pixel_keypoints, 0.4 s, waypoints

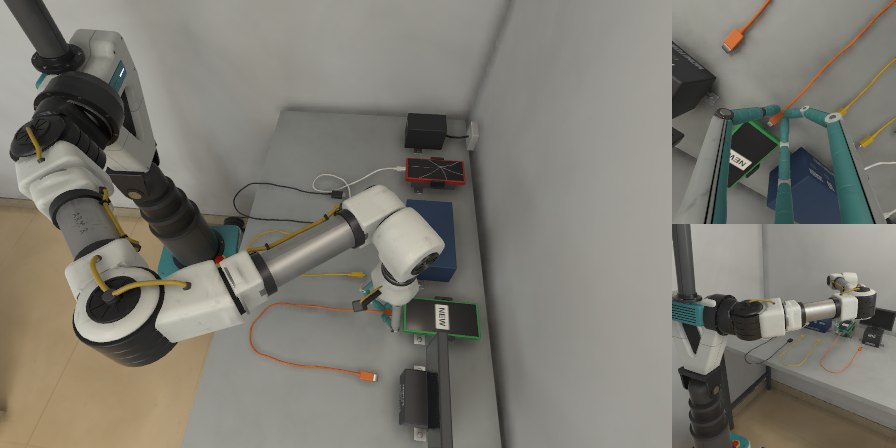R 101 182 747, -1 53 85, -13 -84 52, 7, tips 0 -13 199, 2 5 199, -9 6 198. Base. Camera 781, -3 -53 -84

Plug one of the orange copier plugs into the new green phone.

R556595500548632502547619497t500509497i494493497m505496498 B500500500
